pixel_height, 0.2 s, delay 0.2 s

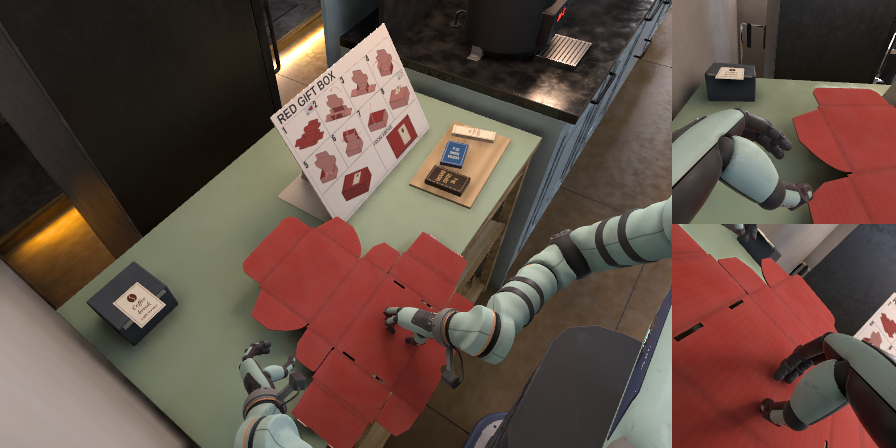R 63 837 394, -21 96 16, -78 -27 57, 26, tips 13 22 103, 18 56 103, 4 64 104. L -160 778 336, 37 62 69, 88 0 -47, 40, tips 13 -13 104, 17 -66 105, 4 -65 106. Base. Camera 853, -6 78 62, 100 7 0

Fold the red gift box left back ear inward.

R401334012517500523507t500496502i500507502m500500501 L277349063520502489499t500500500i500500500m500501499 B500500500
